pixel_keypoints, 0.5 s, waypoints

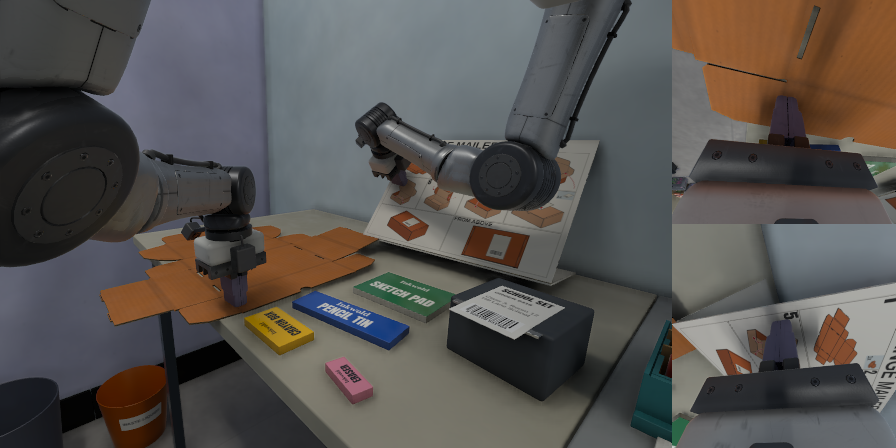R 160 -113 874, 40 60 69, 59 -75 30, 0. L -165 117 561, 1 97 26, 70 -19 68, 0. Base. Camera 260, 1 -97 -23

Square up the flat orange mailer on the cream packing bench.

R552384506562441505569430508 L394521473406626471392634464 B500500500
